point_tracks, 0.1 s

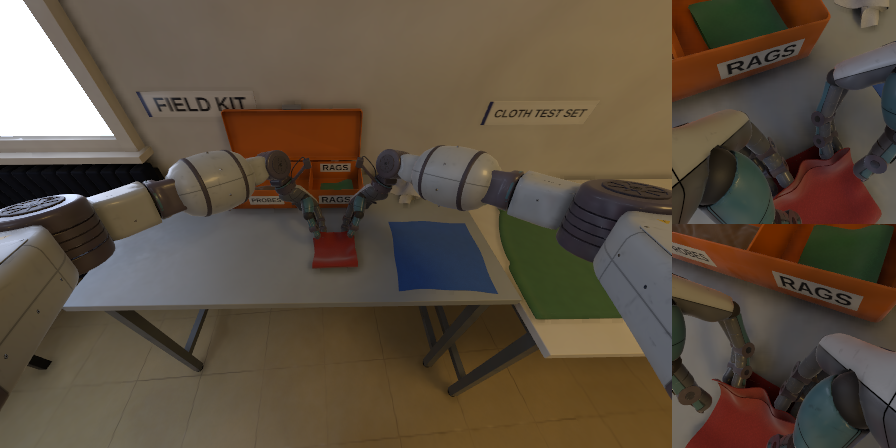R 42 23 790, -36 93 -3, -22 -5 97, 27, tips 21 35 153, 30 82 155, 6 81 154. L -56 28 786, 37 93 -5, -21 4 -98, 27, tips 21 -35 153, 30 -81 154, 6 -82 154. Base. Head 0 45. Camera 1447, 0 -71 -71
0: (361.2, 196.0, 0.794)
1: (350.0, 230.6, 0.767)
2: (346.1, 229.5, 0.812)
3: (0.021, 0.035, 0.153)
4: (0.030, 0.082, 0.155)
5: (0.006, 0.081, 0.154)
10: (304.2, 197.5, 0.792)
11: (315.6, 232.0, 0.764)
12: (319.6, 231.0, 0.809)
13: (0.021, -0.035, 0.153)
14: (0.030, -0.081, 0.154)
15: (0.006, -0.082, 0.154)
base: (0.000, 0.000, 0.000)
head: (0.001, 0.786)

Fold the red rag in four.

0: (361.3, 192.6, 0.799)
1: (350.2, 226.9, 0.772)
2: (346.3, 226.0, 0.819)
4: (0.030, 0.081, 0.155)
5: (0.006, 0.082, 0.154)
10: (304.2, 194.0, 0.798)
11: (315.3, 228.1, 0.769)
12: (319.5, 227.3, 0.817)
13: (0.021, -0.034, 0.153)
14: (0.030, -0.082, 0.154)
15: (0.006, -0.083, 0.154)
